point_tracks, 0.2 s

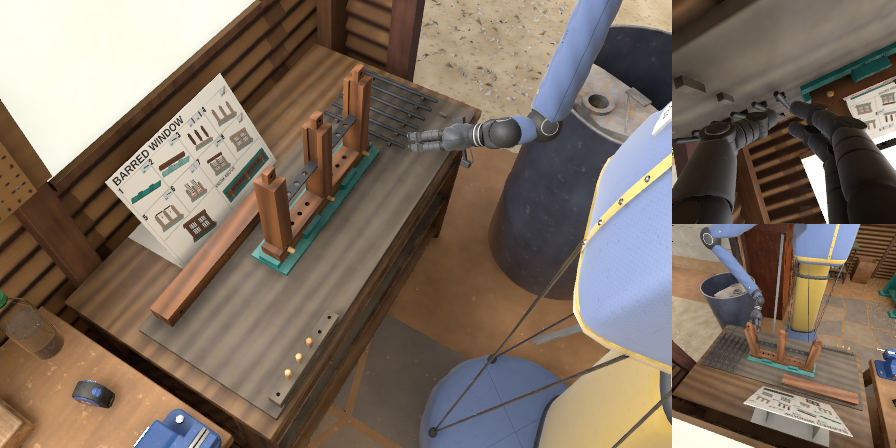R 229 -237 1545, -73 -4 68, -67 29 -69, 13, tips 0 -19 176, 15 17 178, -15 17 178. Base. Camera 1239, 0 -56 -83
0: (454.2, 136.0, 1.462)
1: (420.0, 137.7, 1.556)
2: (413.3, 139.8, 1.533)
3: (0.000, -0.019, 0.176)
4: (0.015, 0.017, 0.178)
5: (-0.015, 0.017, 0.178)
base: (0.000, 0.000, 0.000)

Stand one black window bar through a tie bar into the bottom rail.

0: (451.1, 137.2, 1.475)
1: (417.5, 138.8, 1.569)
2: (410.8, 141.0, 1.546)
